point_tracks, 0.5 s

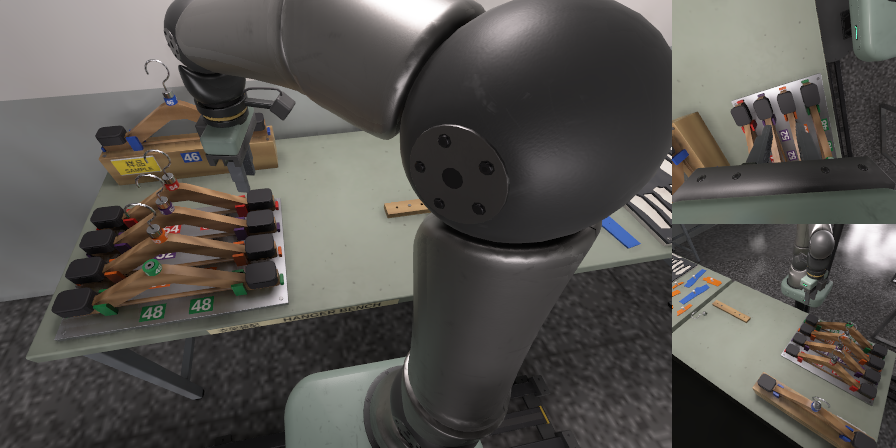R -158 -82 523, -1 61 79, -4 79 -61, 32. Base. Camera 627, 0 -62 -79
0: (225.8, 114.9, 0.428)
1: (248.0, 166.1, 0.539)
2: (241.2, 186.8, 0.508)
base: (0.000, 0.000, 0.000)

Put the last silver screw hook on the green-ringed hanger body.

0: (225.5, 115.0, 0.428)
1: (247.8, 166.2, 0.539)
2: (241.0, 186.9, 0.508)
base: (0.001, -0.115, 0.001)
